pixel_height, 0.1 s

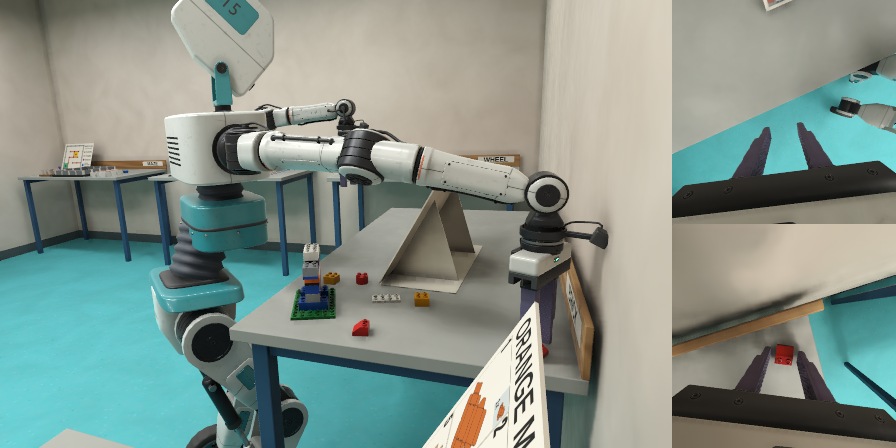R 325 387 719, 0 100 0, -73 0 -68, 48. L 35 223 1638, 0 100 0, -61 0 -79, 48. Base. Camera 411, -1 22 97, 100 5 0

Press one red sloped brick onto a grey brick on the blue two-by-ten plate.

R535343020 L348181188 B500500500
